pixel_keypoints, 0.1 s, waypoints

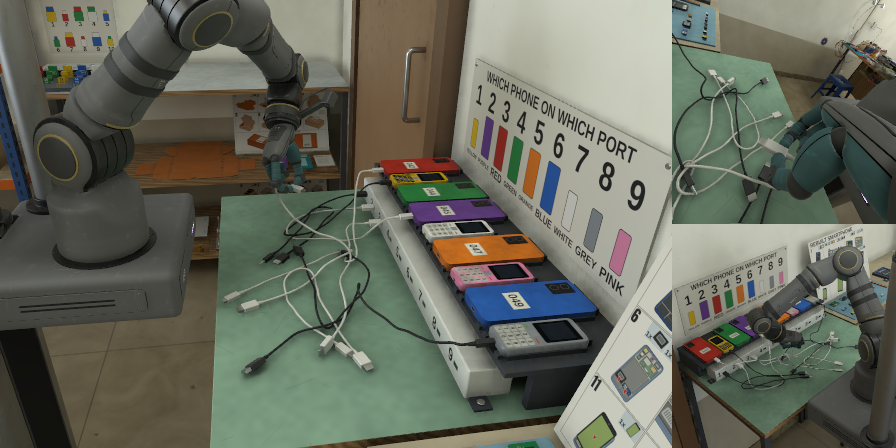R -73 -54 922, 31 91 26, -51 39 -77, 2, tips 15 28 90, 15 48 92, 6 37 53. Base. Camera 502, 1 -89 -46

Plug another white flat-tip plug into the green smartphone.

R432346505460444506455448510t500506498i501494497m500500500 B500500500
